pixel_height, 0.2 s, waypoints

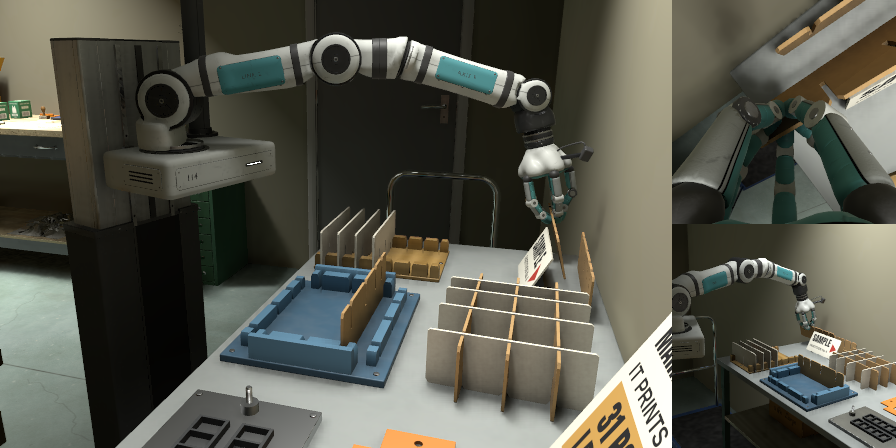R 461 321 1151, 24 96 -17, -92 28 26, 11, tips 0 -10 147, 10 -3 148, 9 13 147, -8 13 147, -10 -3 148. Base. Camera 416, 0 28 96, 100 0 0

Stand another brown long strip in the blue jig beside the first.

R552196134500500500489t500504498i492503496m498495498r503494497l507503496 B500500500
